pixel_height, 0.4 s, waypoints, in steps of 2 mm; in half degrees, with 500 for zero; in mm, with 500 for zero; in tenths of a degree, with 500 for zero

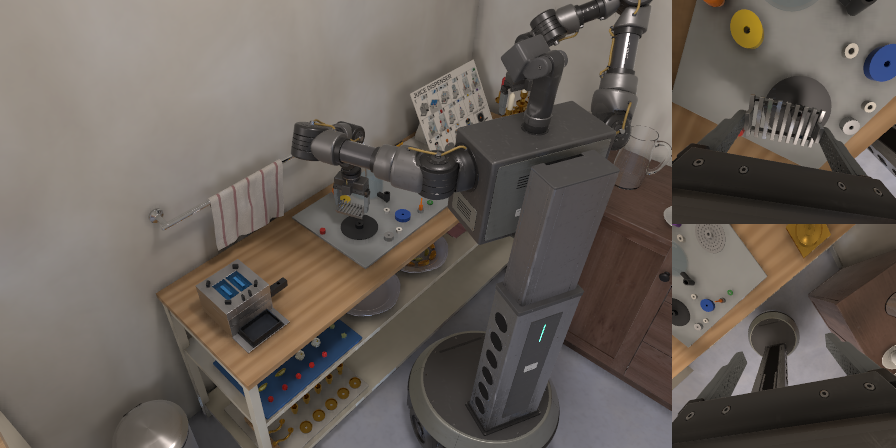R 551 917 1577, 0 100 0, 94 0 34, 110. L 10 1244 1502, 0 100 0, 90 0 -43, 99. Base. Camera 2094, -2 66 75, 100 4 0

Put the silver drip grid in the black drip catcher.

R517106589500500500500 L350204425500500500496 B500500618
